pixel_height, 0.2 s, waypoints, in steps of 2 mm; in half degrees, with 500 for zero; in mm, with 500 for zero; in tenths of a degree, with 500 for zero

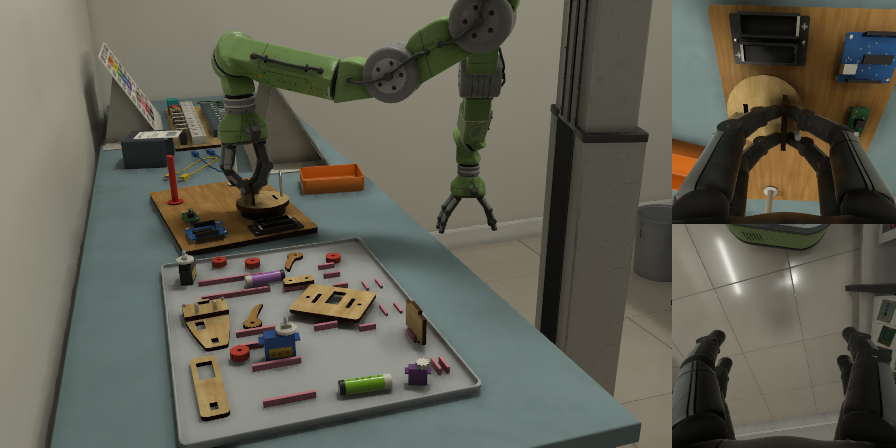R 343 713 1809, 0 100 0, -100 0 -6, 126, tips 18 -74 147, 18 74 147, -18 74 147, -18 -74 147. L -190 417 1313, 2 100 0, -92 2 -40, 2, tips 18 9 146, 18 -9 147, -18 -9 146, -18 9 147. Base. Camera 1314, -1 36 93, 100 3 0

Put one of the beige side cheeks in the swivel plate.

R465224300t500500500i500500500m500500500r500500500 L247185449500500500502t500500500i500498500m500498500r500500500 B500500500
